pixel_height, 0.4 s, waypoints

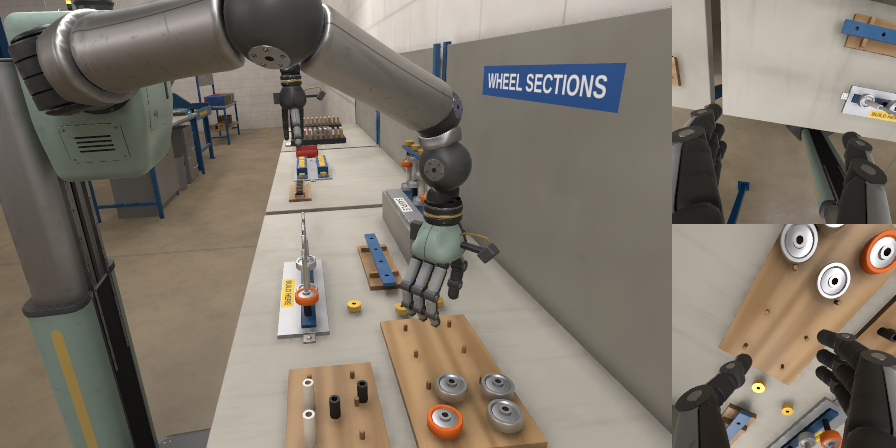R 156 377 621, 0 100 0, -72 0 -69, 72, tips 0 -45 145, 23 44 147, 0 44 146, -23 44 147. L -126 187 1242, 0 100 0, 18 0 -98, 126, tips 0 76 145, 23 -74 147, 0 -74 147, -23 -74 147. Base. Camera 488, -2 35 94, 100 5 0

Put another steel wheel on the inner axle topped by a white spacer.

R501378075499522500501t500500499i500500500m500500500r500500499 L295137302 B500500500
